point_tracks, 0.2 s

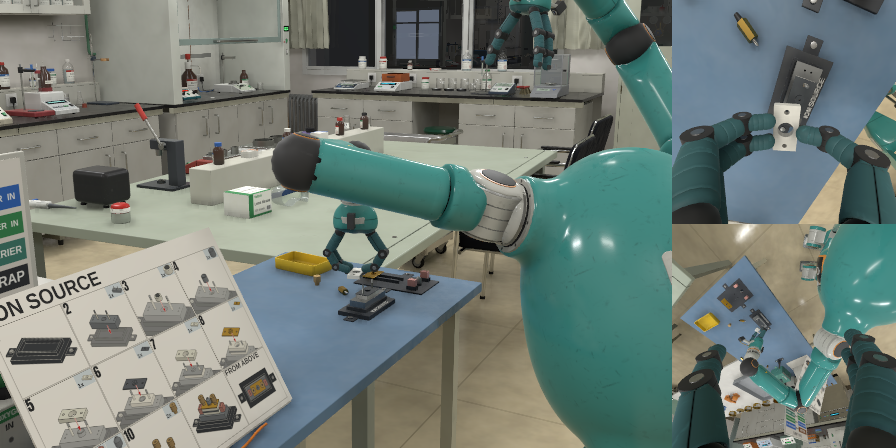R 343 -314 1484, -22 97 12, 48 22 -85, 126, tips 0 -75 146, 12 74 147, -12 74 147. L 41 99 1589, 2 97 25, 96 5 -26, 20, tips 0 21 129, 12 -16 131, -12 -16 130. Base. Camera 567, -1 -97 -24
0: (530.7, -5.3, 1.469)
1: (489.9, 56.5, 1.546)
2: (541.9, 59.5, 1.422)
3: (0.000, -0.075, 0.146)
4: (0.012, 0.074, 0.147)
5: (-0.012, 0.074, 0.147)
10: (354.3, 214.4, 1.559)
11: (364.4, 272.3, 1.583)
12: (345.4, 271.0, 1.594)
13: (0.000, 0.021, 0.129)
14: (0.012, -0.016, 0.131)
15: (-0.012, -0.016, 0.130)
base: (0.000, 0.000, 0.000)

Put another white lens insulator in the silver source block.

10: (363.7, 212.9, 1.569)
11: (369.7, 270.5, 1.594)
12: (358.4, 269.0, 1.604)
13: (0.000, 0.016, 0.127)
14: (0.012, -0.010, 0.128)
15: (-0.012, -0.014, 0.129)
